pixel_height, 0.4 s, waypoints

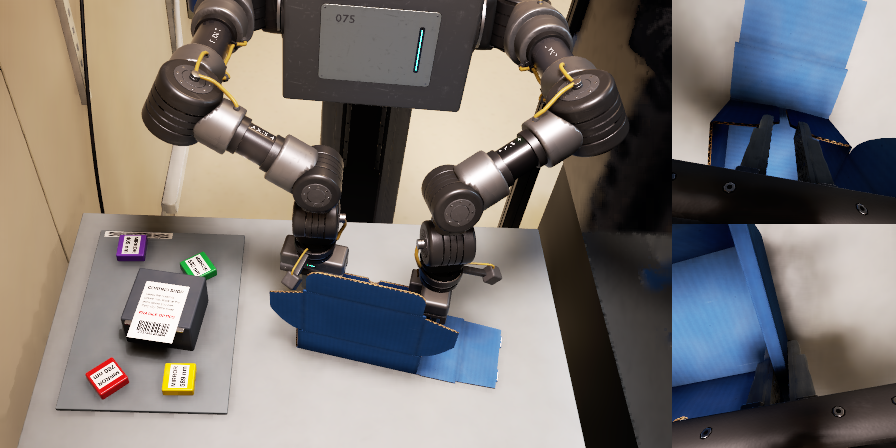R 19 1156 818, 0 100 0, -97 0 22, 9. L 221 1122 736, 1 100 -4, -22 -4 -97, 23. Base. Camera 1191, 4 76 65, 100 -5 0

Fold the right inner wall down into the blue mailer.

R313297015500500500498 L428323063501500500501 B500500500
